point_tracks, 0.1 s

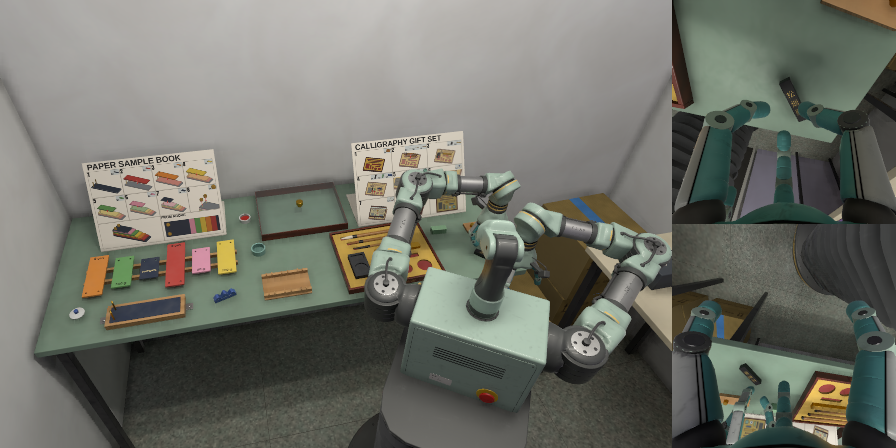R 513 166 1387, -1 74 67, -100 -4 3, 142, tips 0 -82 147, 71 41 147, -71 41 147. L 494 63 1556, -2 75 67, 53 -56 64, 38, tips 0 27 146, 23 -13 147, -23 -13 146. Base. Camera 1159, 1 -74 -67
0: (519.8, 250.7, 1.307)
1: (536.2, 280.4, 1.385)
2: (480.8, 277.8, 1.390)
3: (0.000, -0.082, 0.147)
4: (0.071, 0.041, 0.147)
5: (-0.071, 0.041, 0.147)
10: (493.0, 214.4, 1.477)
11: (486.9, 236.9, 1.575)
12: (481.2, 247.0, 1.538)
13: (0.000, 0.027, 0.146)
14: (0.023, -0.013, 0.147)
15: (-0.023, -0.013, 0.146)
base: (0.000, 0.000, 0.000)

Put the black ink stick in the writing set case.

0: (519.8, 250.8, 1.307)
1: (536.2, 280.4, 1.385)
2: (480.9, 278.0, 1.390)
10: (496.1, 221.0, 1.492)
11: (490.7, 242.8, 1.590)
12: (483.8, 252.6, 1.555)
14: (0.023, -0.014, 0.147)
